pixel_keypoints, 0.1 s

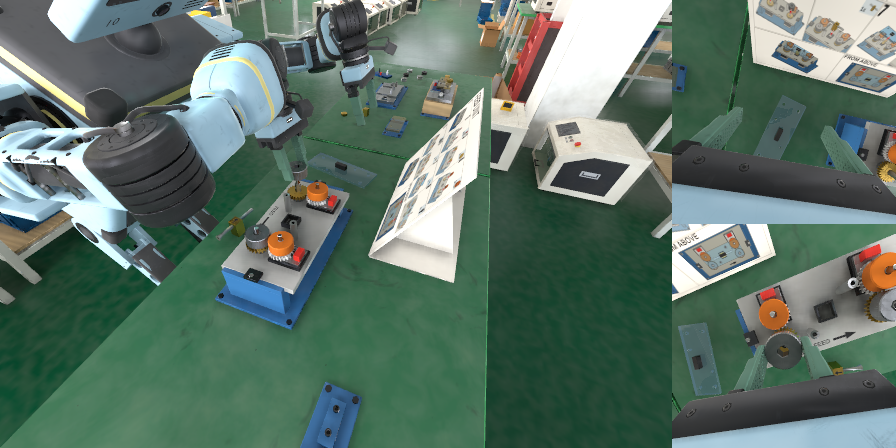R -87 -119 652, 21 78 59, -48 60 -64, 46. L 83 -301 803, 27 77 58, -35 64 -68, 110. Base. Camera 533, 2 -72 -69

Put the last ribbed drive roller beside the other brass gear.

R442337507465410499452428513 L520259500 B500500500
